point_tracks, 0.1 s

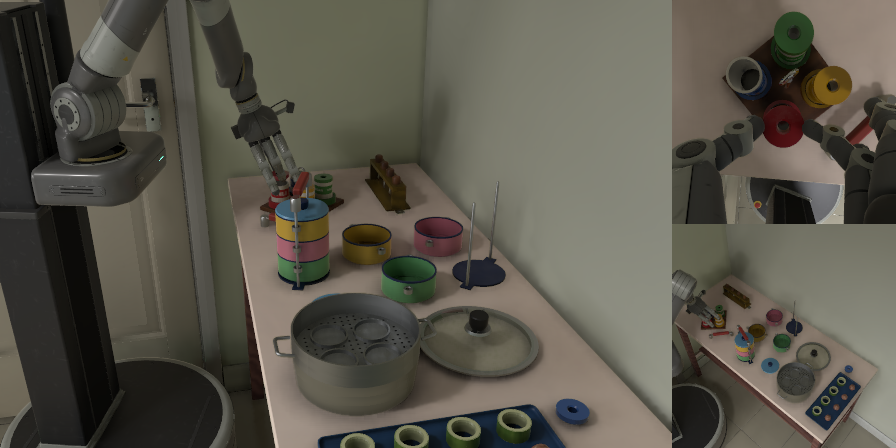R -148 -139 1705, 34 81 48, 26 41 -88, 42, tips 0 -34 176, 30 95 176, 0 31 177, -30 95 176. Base. Camera 707, -1 -91 -43
0: (259.0, 127.4, 1.647)
1: (275.0, 164.7, 1.732)
2: (279.5, 172.8, 1.678)
3: (0.000, -0.034, 0.176)
4: (0.030, 0.095, 0.176)
5: (0.000, 0.031, 0.177)
6: (-0.030, 0.095, 0.176)
base: (0.000, 0.000, 0.000)

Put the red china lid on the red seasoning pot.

0: (258.6, 131.0, 1.651)
1: (275.2, 169.0, 1.729)
2: (278.6, 175.2, 1.688)
3: (0.000, -0.025, 0.174)
4: (0.030, 0.094, 0.176)
5: (0.000, 0.017, 0.174)
6: (-0.030, 0.096, 0.176)
